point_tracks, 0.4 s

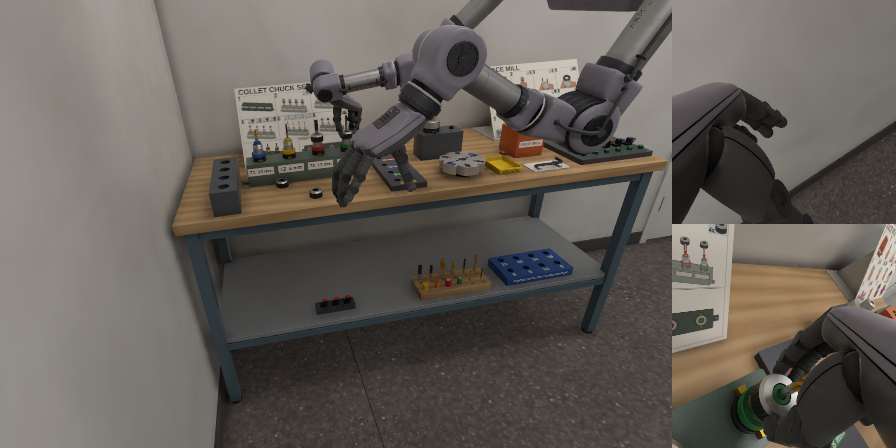R 35 -315 1343, 5 87 50, 73 -37 58, 35, tips 11 21 124, 23 71 125, 5 71 125, -12 42 56, -28 40 51. L 64 -57 644, 5 87 49, 98 -12 12, 96, tips 15 12 123, 26 -105 124, 5 -106 125, -16 -106 122, -40 -102 103. Base. Camera 1357, -5 -87 -49
0: (344.0, 93.7, 1.283)
1: (339.4, 132.1, 1.327)
2: (350.9, 128.3, 1.359)
3: (0.011, 0.021, 0.124)
4: (0.023, 0.071, 0.125)
5: (0.005, 0.071, 0.125)
6: (-0.012, 0.042, 0.056)
7: (-0.028, 0.040, 0.051)
10: (374.7, 113.7, 0.584)
11: (409.0, 183.9, 0.651)
12: (339.5, 192.0, 0.637)
13: (0.015, 0.012, 0.123)
14: (0.026, -0.105, 0.124)
15: (0.005, -0.106, 0.125)
16: (-0.016, -0.106, 0.122)
17: (-0.040, -0.102, 0.103)
base: (0.000, 0.000, 0.000)

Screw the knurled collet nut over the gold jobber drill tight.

0: (344.2, 93.4, 1.285)
1: (340.4, 130.8, 1.337)
2: (350.5, 128.9, 1.351)
3: (0.019, 0.043, 0.119)
4: (0.022, 0.062, 0.123)
5: (0.005, 0.063, 0.123)
6: (-0.012, 0.043, 0.056)
7: (-0.028, 0.041, 0.051)
10: (374.9, 113.9, 0.585)
11: (409.3, 184.0, 0.651)
12: (339.8, 192.2, 0.637)
